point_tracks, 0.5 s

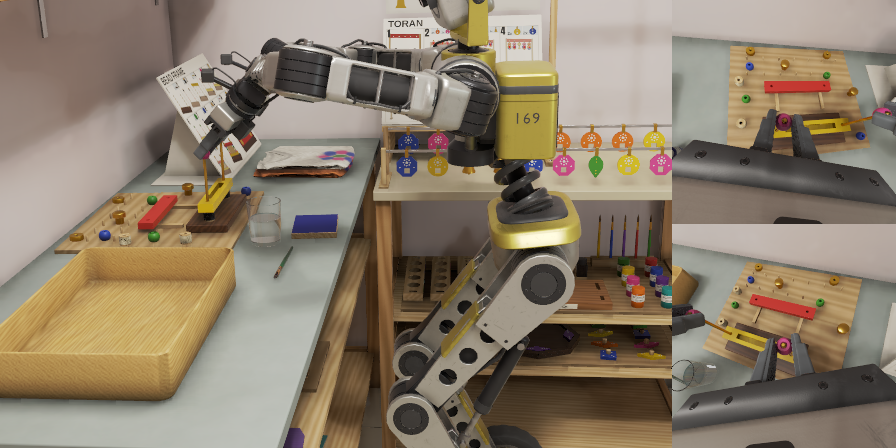R -248 -196 1992, -59 81 -4, -42 -27 87, 21. L -261 -146 1838, -61 65 46, 35 -30 89, 22. Base. Camera 591, -4 -95 -31
0: (253.0, 87.1, 1.996)
1: (222.8, 133.5, 1.974)
2: (216.9, 130.0, 2.009)
10: (237.7, 106.7, 1.783)
11: (208.7, 146.8, 1.857)
12: (198.6, 151.8, 1.819)
base: (0.000, 0.000, 0.000)

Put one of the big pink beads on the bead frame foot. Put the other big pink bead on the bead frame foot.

0: (255.2, 120.6, 2.018)
1: (223.8, 165.8, 2.006)
2: (220.9, 163.8, 2.023)
10: (240.2, 144.5, 1.806)
11: (208.9, 184.1, 1.870)
12: (204.3, 186.7, 1.852)
